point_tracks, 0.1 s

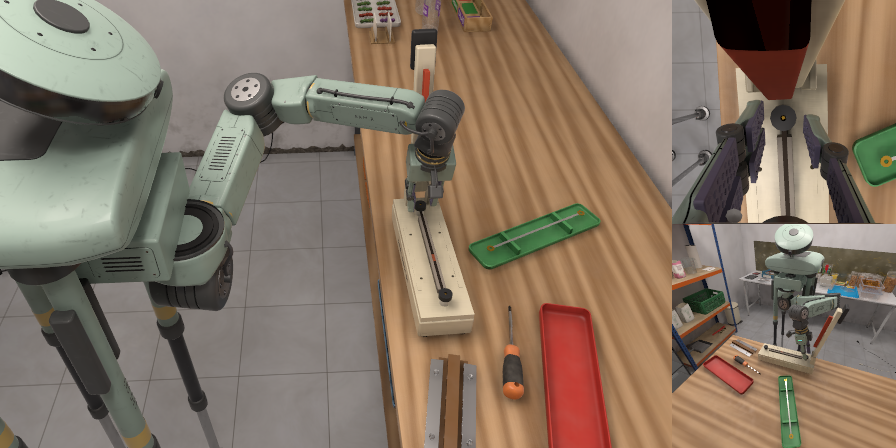R 177 -53 1202, 0 52 85, 100 -3 1, 34. Base. Camera 889, -1 -73 -68
0: (429.3, 161.5, 1.100)
1: (408.2, 197.7, 1.202)
2: (434.7, 197.0, 1.202)
base: (0.000, 0.000, 0.000)

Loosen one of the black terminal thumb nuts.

0: (428.5, 165.7, 1.110)
1: (407.7, 201.2, 1.212)
2: (434.0, 200.5, 1.213)
